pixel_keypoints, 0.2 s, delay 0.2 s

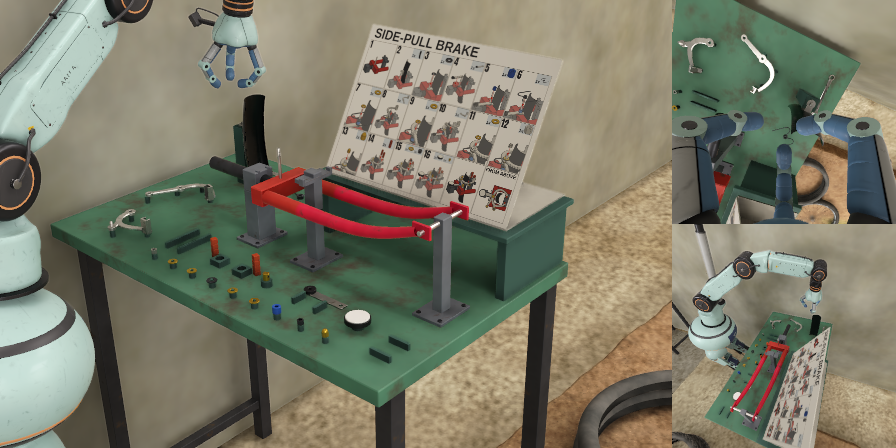R -214 -284 1964, -14 87 48, 77 -21 61, 37, tips 0 -33 135, 20 12 133, -20 12 133. Base. Camera 826, -3 -90 -43

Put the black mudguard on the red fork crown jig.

R418218516403299526424299515t500510497i495498500m505498500 B500500500
